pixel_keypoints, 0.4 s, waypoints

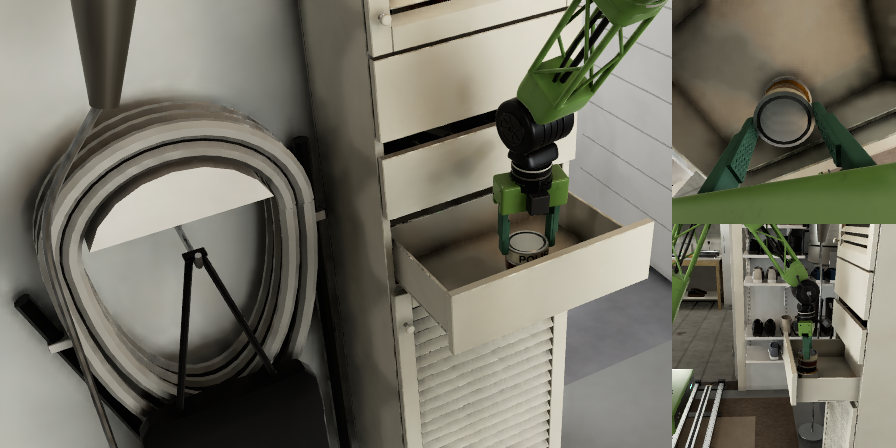R 324 35 1371, 9 80 59, 98 -17 8, 70. Camera 869, -11 -85 -52

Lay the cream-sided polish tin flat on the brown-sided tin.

R692442500658537500718521501
